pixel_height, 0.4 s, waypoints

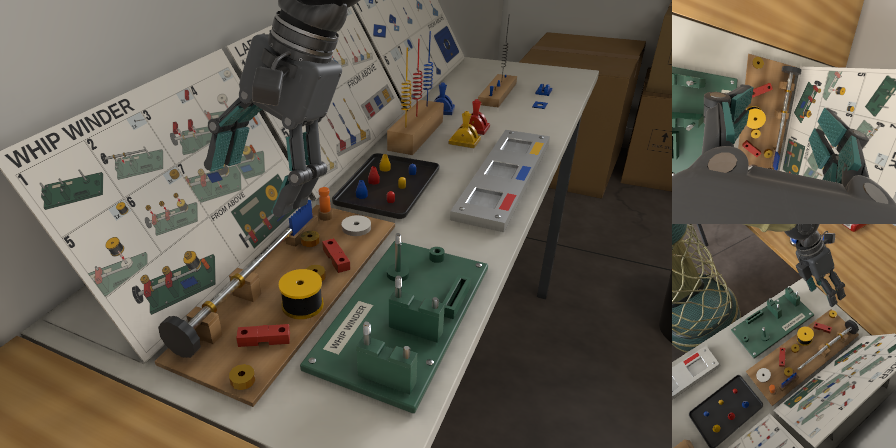R -101 300 556, -39 92 -4, -78 -31 54, 84. Camera 537, -3 55 84, 100 5 0

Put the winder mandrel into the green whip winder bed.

R222216174525497494500
